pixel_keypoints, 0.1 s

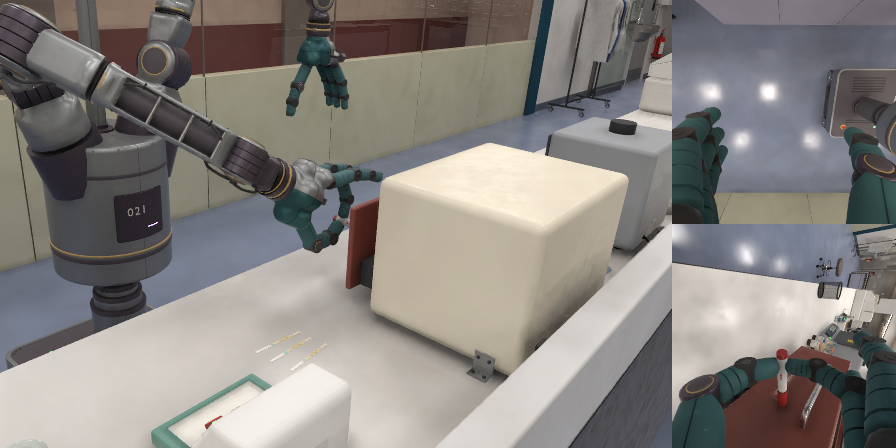R 18 -9 1466, 56 33 76, 39 -92 11, 8, tips 0 -22 208, 37 125 232, 0 14 211, -37 125 232. L -73 -418 2152, -6 92 38, -65 26 -71, 202, tips 0 120 232, 37 -117 234, 0 -117 234, -37 -117 234. Camera 675, 5 -92 -38

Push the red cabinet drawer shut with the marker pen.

R483469492511502492514491491t500510494i500500500m500483490r500501500 L480269500
